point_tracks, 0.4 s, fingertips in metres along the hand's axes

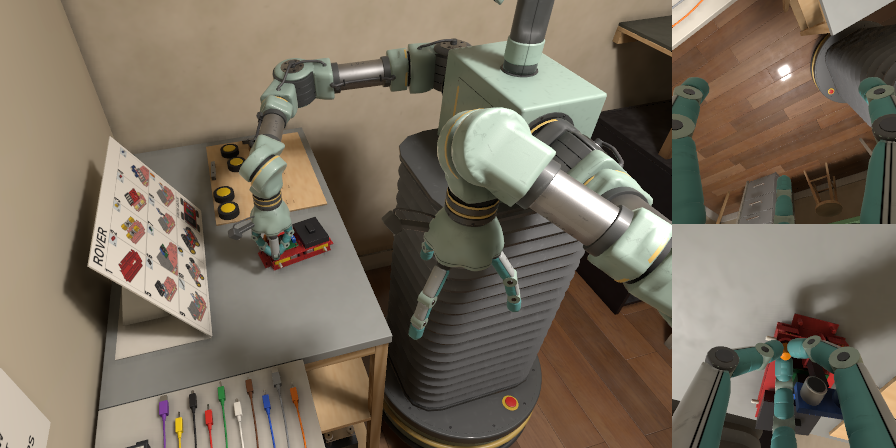R -140 65 1097, 2 74 68, -19 -66 73, 5, tips 0 -9 145, 10 7 145, -9 5 145. L 160 96 655, 2 74 67, -29 -64 72, 142, tips 0 82 147, 71 -41 147, -71 -41 147. Base. Camera 825, -2 -74 -67
0: (268.8, 212.0, 1.016)
1: (275.1, 254.8, 1.088)
2: (274.0, 247.2, 1.106)
3 thumb: (0.000, -0.009, 0.145)
4 index: (0.010, 0.007, 0.145)
5 middle: (-0.009, 0.005, 0.145)
10: (464.7, 228.2, 0.575)
11: (426.2, 252.2, 0.713)
12: (480.6, 339.6, 0.597)
13 thumb: (0.000, 0.082, 0.147)
14 index: (0.071, -0.041, 0.147)
15 middle: (-0.071, -0.041, 0.147)
base: (0.000, 0.000, 0.000)

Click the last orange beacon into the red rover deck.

0: (268.7, 212.0, 1.016)
1: (275.1, 255.2, 1.087)
2: (273.9, 246.8, 1.107)
3 thumb: (0.000, -0.010, 0.145)
4 index: (0.011, 0.008, 0.145)
5 middle: (-0.010, 0.006, 0.145)
10: (464.6, 228.2, 0.575)
11: (426.2, 252.2, 0.713)
12: (480.6, 339.6, 0.597)
